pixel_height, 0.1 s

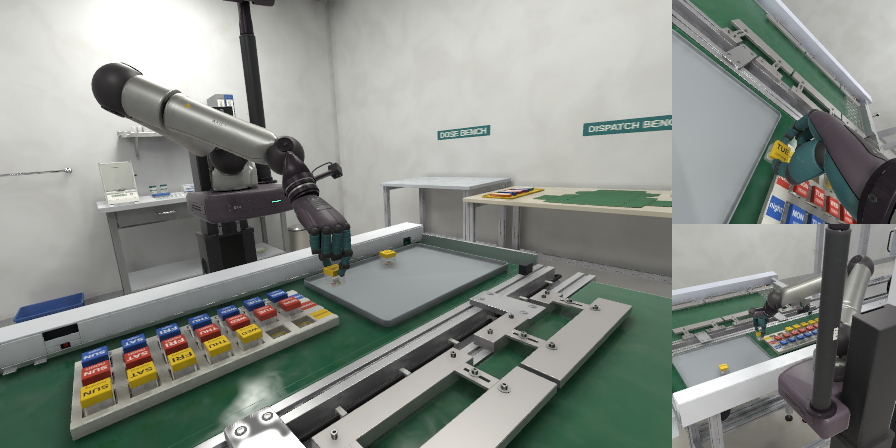R -19 204 593, 0 100 0, 61 0 -79, 14, tips 15 28 124, 15 67 125, 7 45 63, -10 43 56, -22 42 50. Base. Camera 286, -2 21 98, 100 8 0

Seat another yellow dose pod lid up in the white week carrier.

R303280079499502499486t501514496i502487496m500500500r500499500l501500500 B500500500
